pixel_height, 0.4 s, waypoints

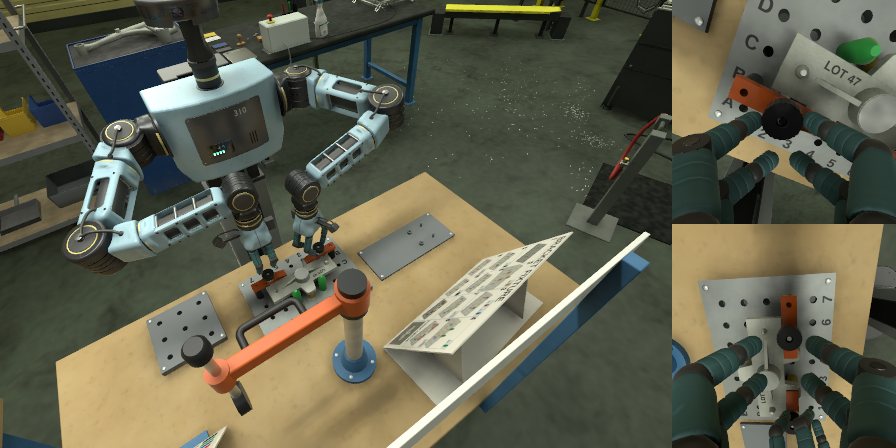R -223 692 508, 1 100 -6, -51 6 86, 35, tips 19 -26 131, 19 26 131, -19 23 130, -19 -23 130. L -108 757 607, 0 100 0, -50 0 -87, 32, tips 19 22 130, 19 -25 131, -19 -12 127, -19 13 127. Base. Camera 862, -4 74 67, 100 5 0

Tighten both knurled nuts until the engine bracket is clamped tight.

R243252226483451501500t500500500i500500500m500503501r500497501 L309234150500500500498t499500500i500501500m500495502r500505502 B500500500
